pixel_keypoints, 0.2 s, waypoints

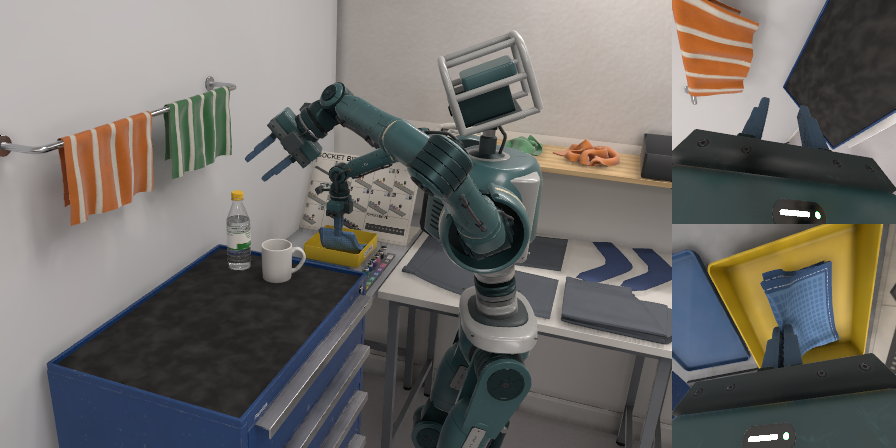R 8 27 2307, -3 93 37, 40 -33 85, 3. L -155 -117 1376, -77 56 29, 63 74 24, 40. Base. Camera 973, 2 -93 -37

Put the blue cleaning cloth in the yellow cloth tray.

R501466498499516500501514496 L468359500
